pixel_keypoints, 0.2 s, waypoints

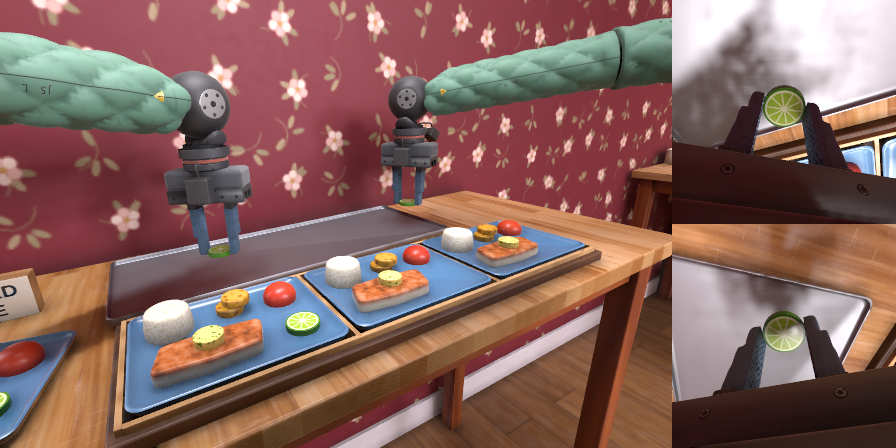R 160 -57 784, 4 95 30, 82 14 -55, 37. L -182 34 553, 5 95 31, 100 -3 -6, 37. Camera 1115, -5 -95 -31

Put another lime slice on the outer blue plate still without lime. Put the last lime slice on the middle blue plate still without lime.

R571364491561446490582449494 L369396487398512488365513488
